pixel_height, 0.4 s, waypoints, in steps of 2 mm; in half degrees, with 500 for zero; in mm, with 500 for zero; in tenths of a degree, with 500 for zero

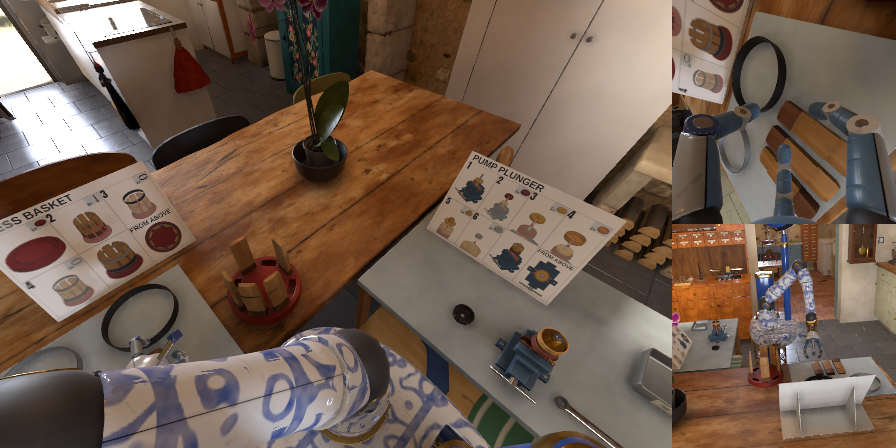R -411 692 194, -43 72 55, 44 70 -57, 64, tips 0 -39 147, 34 20 147, -35 20 147. Base. Camera 1585, 0 76 65, 100 0 0

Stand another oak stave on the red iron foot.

R152370425509487508501t500499500i500500500m500500500 B500500500
